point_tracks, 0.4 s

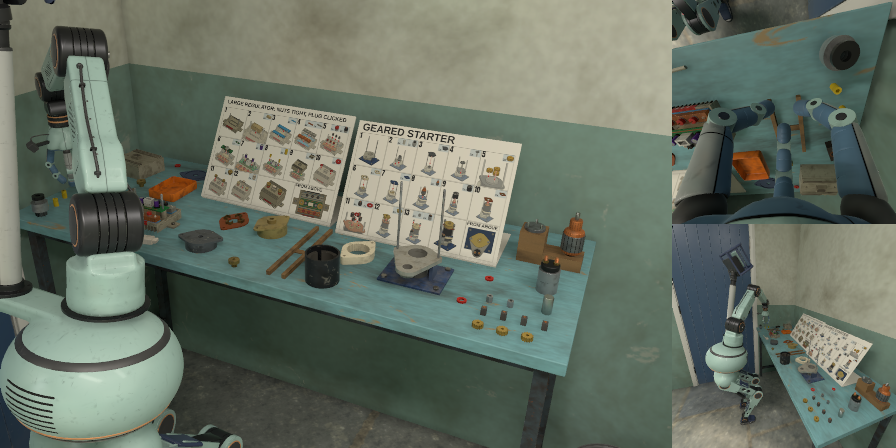R -708 -121 1763, 0 90 43, -43 -39 81, 26, tips 0 -21 146, 18 10 147, -18 10 147. Base. Camera 783, 1 -90 -44
0: (62.0, 134.5, 1.711)
1: (70.9, 180.5, 1.744)
2: (69.1, 174.8, 1.781)
3: (0.000, -0.021, 0.146)
4: (0.018, 0.010, 0.147)
5: (-0.018, 0.010, 0.147)
base: (0.000, 0.000, 0.000)

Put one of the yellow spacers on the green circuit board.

0: (45.9, 141.8, 1.771)
1: (55.4, 186.0, 1.806)
2: (52.2, 180.5, 1.841)
3: (0.000, -0.020, 0.147)
